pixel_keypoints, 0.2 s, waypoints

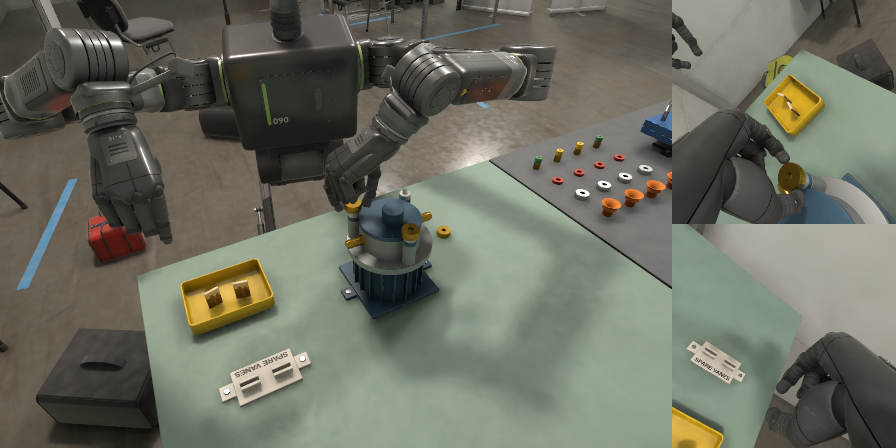R -229 6 578, 6 76 65, 42 57 -70, 7, tips 15 31 124, 15 63 125, 6 44 74, -10 40 66, -22 39 60. L 28 -36 712, 6 76 65, 98 -17 10, 18, tips 15 -25 125, 15 -70 126, 7 -45 62, -10 -43 56, -22 -42 51. Base. Camera 1417, -5 -76 -65

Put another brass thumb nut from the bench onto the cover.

R296388501327495503330515498t499500500i500500499m500499499r500500500l500500500 L514367501526457511505473490t500503500i500498500m500501502r500501501l500501501 B500500500
